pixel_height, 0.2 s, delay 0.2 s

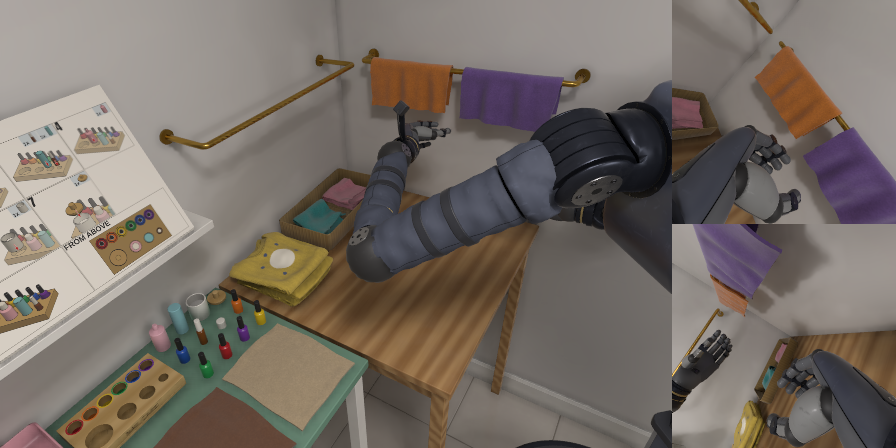R 380 638 952, -100 1 -3, -3 19 98, 35, tips 15 22 124, 21 72 125, 4 71 125, -13 71 122, -28 74 109. L 218 501 1089, 90 12 42, 44 -13 -89, 34, tips 15 -22 124, 21 -71 125, 4 -71 125, -12 -72 122, -28 -74 109. Base. Camera 858, -5 58 82, 100 8 0

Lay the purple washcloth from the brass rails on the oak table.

R517199215483520513500t500500500i500500500m500501499 L439126357500499500501t500500500m500500500l500500500 B500500500
